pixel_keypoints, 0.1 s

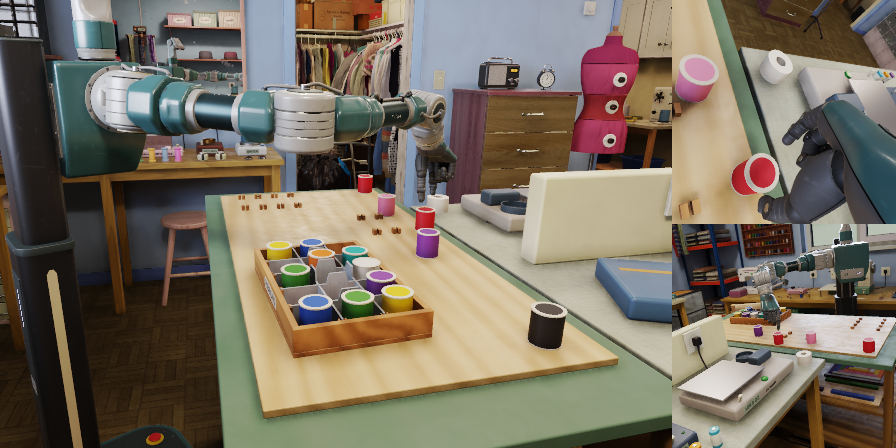R 211 -72 1179, -2 96 28, 50 -24 83, 39, tips 15 9 124, 15 84 126, 6 43 74, -10 40 66, -21 39 60. Base. Camera 369, 1 -96 -29

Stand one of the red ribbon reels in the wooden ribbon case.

R592391506584472503594464508t500500500i500500500m500500500l501500500 B500500500
